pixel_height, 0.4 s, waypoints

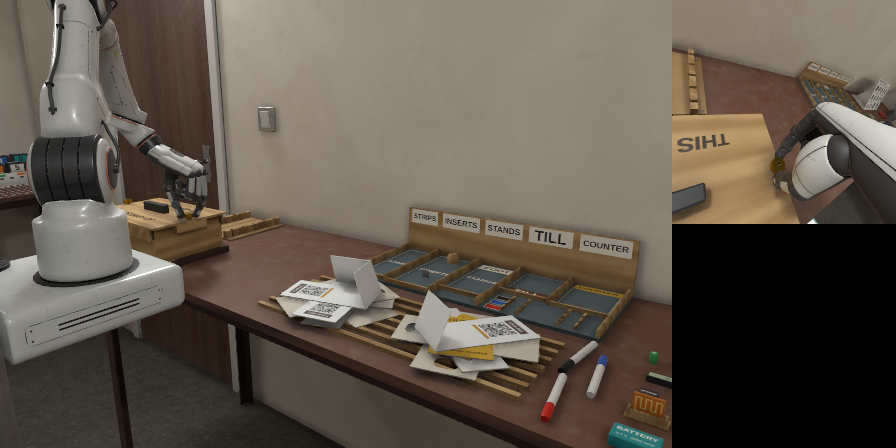R -416 320 1416, 0 100 0, 100 0 8, 8, tips 15 45 177, 28 85 179, 9 64 99, -14 59 88, -31 58 79. Base. Camera 470, 0 25 97, 100 2 0

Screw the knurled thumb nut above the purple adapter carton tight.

R188210151499500499504t507495500i494505500m500500500r500500500l500500500 B500500500
